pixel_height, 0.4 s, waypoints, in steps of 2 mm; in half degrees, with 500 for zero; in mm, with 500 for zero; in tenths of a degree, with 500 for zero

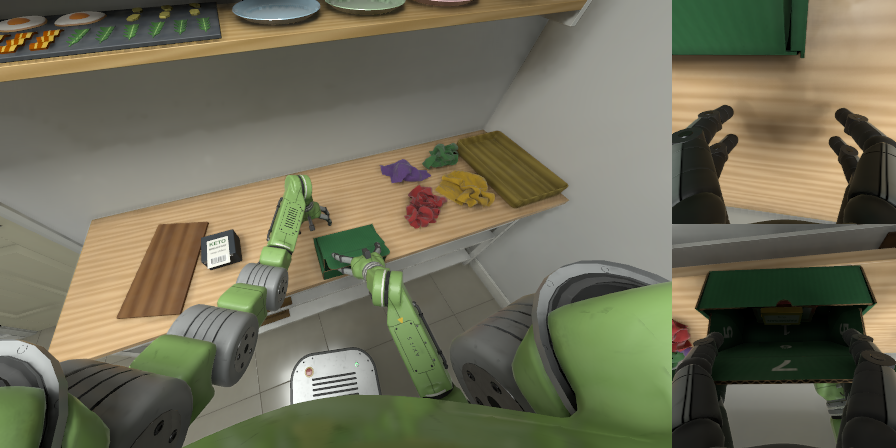R 70 666 330, -18 72 68, -96 1 -26, 126, tips 18 -74 147, 18 72 147, -18 73 147, -18 -73 147. L -92 749 511, 9 98 15, -96 13 -25, 110, tips 18 63 147, 18 -63 147, -18 -63 147, -18 63 147. Base. Camera 1665, 0 83 56, 100 0 0

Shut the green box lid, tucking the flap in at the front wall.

R355250499499500500500t500500500i500502499m500501499r500499500 L312223458500500500499t500500500i500500500m500500500r500500500 B500500500
